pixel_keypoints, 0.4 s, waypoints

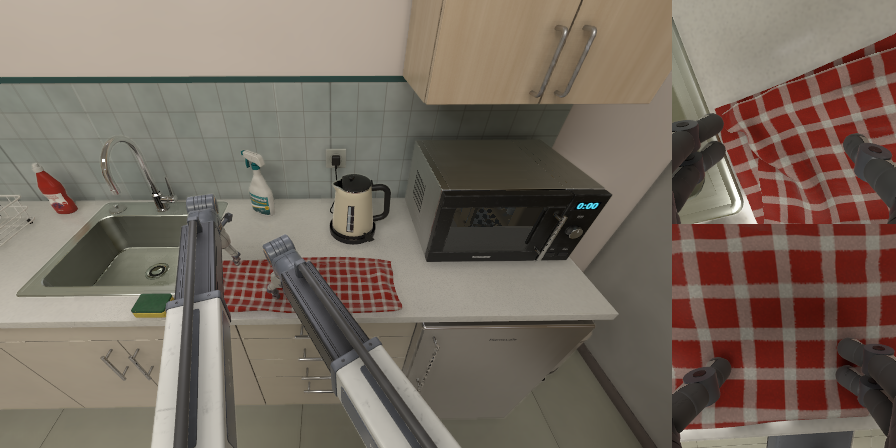R -131 218 904, 2 62 78, 100 -2 -1, 80, tips 0 -49 145, 12 48 147, -12 48 147. L -364 98 949, -11 57 82, 90 40 -16, 90, tips 0 54 146, 12 -53 146, -12 -53 147. Camera 763, 0 -77 -63

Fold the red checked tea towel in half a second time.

R451578505439606505475605505t500500500i500500500m500500500 L378514500402556499371532501t500500500i500500500m500500500
